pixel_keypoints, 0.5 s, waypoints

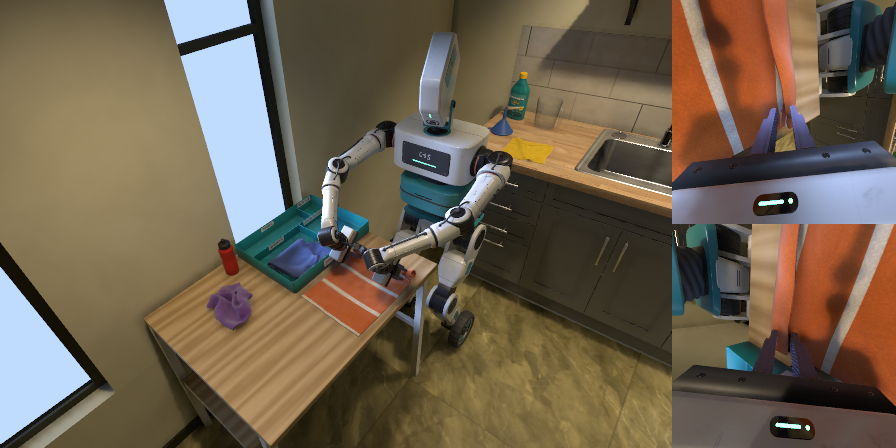R 96 113 1628, 47 27 84, -46 89 -3, 24. L 245 186 1519, 48 27 83, 45 -89 3, 24. Base. Camera 1132, -7 -78 -62

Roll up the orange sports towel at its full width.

R514508491526526491517543479 L557539492567556493558574480 B500500500
